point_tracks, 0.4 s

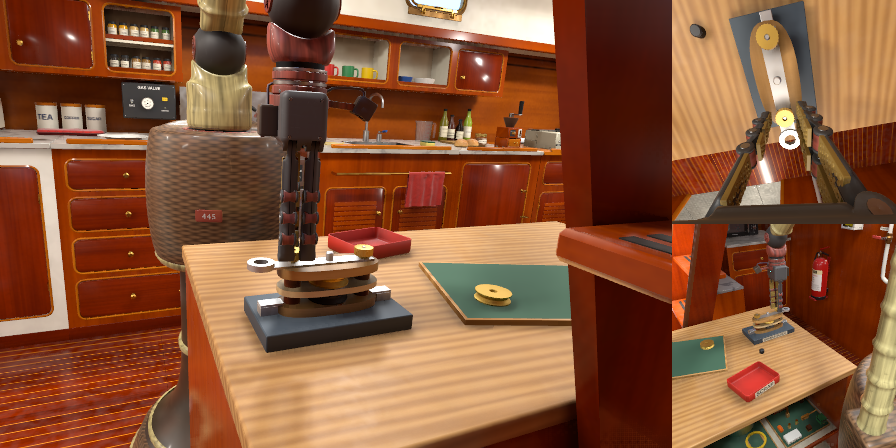R -53 19 580, -6 97 25, 25 25 -94, 34. Base. Camera 285, 6 -97 -25
0: (296.6, 142.1, 0.550)
1: (289.8, 232.3, 0.605)
2: (296.7, 244.5, 0.554)
base: (0.000, 0.000, 0.000)

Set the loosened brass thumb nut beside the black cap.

0: (296.9, 141.9, 0.550)
1: (303.2, 235.6, 0.593)
2: (281.9, 240.5, 0.566)
